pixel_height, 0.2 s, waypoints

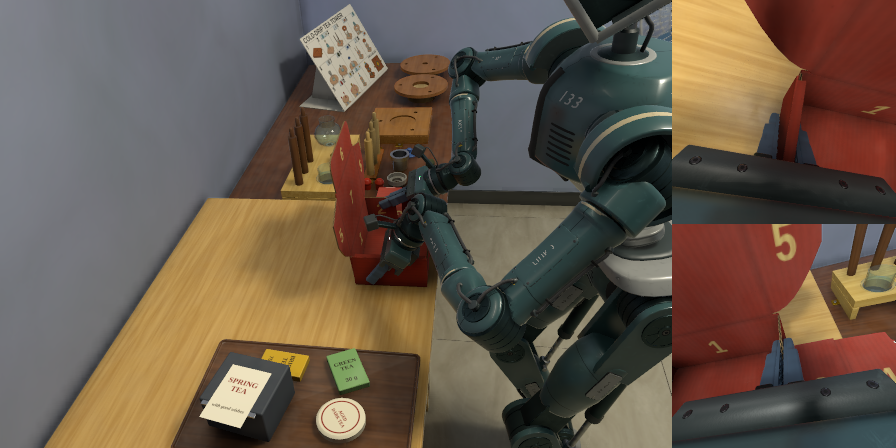R 38 818 1240, -89 44 13, 15 0 99, 2. L -4 849 1013, -55 82 13, 18 -3 98, 14. Base. Camera 878, -6 57 82, 100 10 0

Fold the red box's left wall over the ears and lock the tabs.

R384205051500500499502 L374284001498499505499 B499500500
